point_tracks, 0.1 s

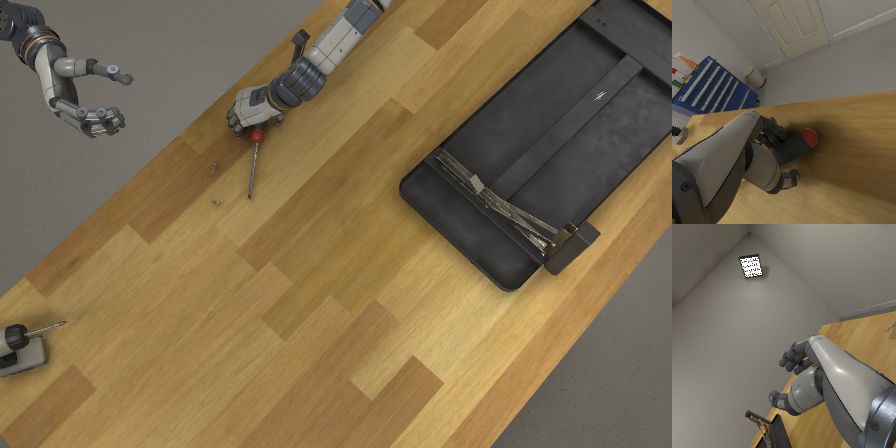R -309 -180 931, 98 16 -9, -18 93 -32, 40, tips 15 19 124, 21 74 125, 4 75 126, -12 75 122, -28 77 109. L -153 -211 1341, 3 32 95, 100 8 -5, 50, tips 15 -15 124, 21 -80 125, 4 -80 125, -12 -81 122, -28 -83 109. Camera 1205, -3 -33 -94
0: (35.7, 83.4, 0.941)
1: (122.0, 77.1, 0.940)
2: (109.8, 114.1, 0.921)
3: (0.015, 0.019, 0.124)
4: (0.021, 0.074, 0.125)
5: (0.004, 0.075, 0.126)
6: (-0.012, 0.075, 0.122)
7: (-0.028, 0.077, 0.109)
10: (251.3, 88.8, 1.228)
11: (276.9, 120.4, 1.339)
12: (243.0, 118.0, 1.343)
13: (0.015, -0.015, 0.124)
14: (0.021, -0.080, 0.125)
15: (0.004, -0.080, 0.125)
16: (-0.012, -0.081, 0.122)
17: (-0.028, -0.083, 0.109)

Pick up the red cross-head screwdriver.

0: (35.7, 83.6, 0.941)
1: (122.0, 77.2, 0.940)
2: (109.7, 114.4, 0.921)
5: (0.003, 0.074, 0.125)
10: (251.6, 88.8, 1.228)
11: (277.7, 120.4, 1.340)
12: (242.9, 118.0, 1.344)
13: (0.015, -0.013, 0.124)
14: (0.021, -0.081, 0.125)
